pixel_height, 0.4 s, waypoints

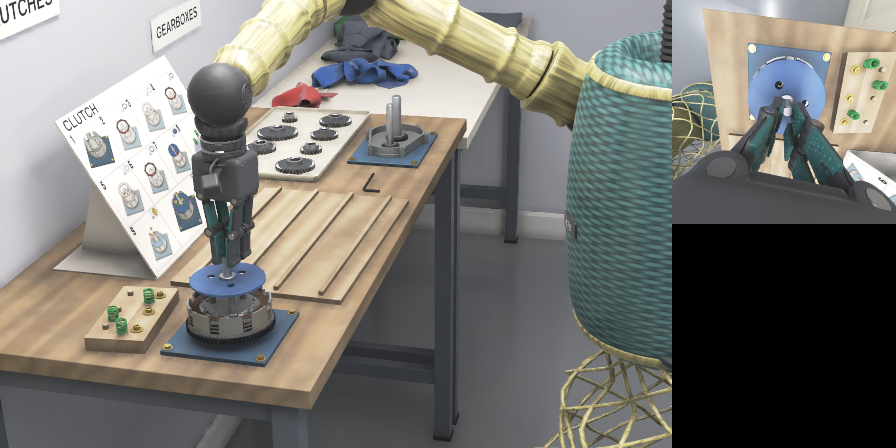R -174 659 1475, 0 100 0, -89 0 45, 12. Base. Camera 793, -1 39 92, 100 3 0

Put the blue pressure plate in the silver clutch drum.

R230253125499500498488 B500500500
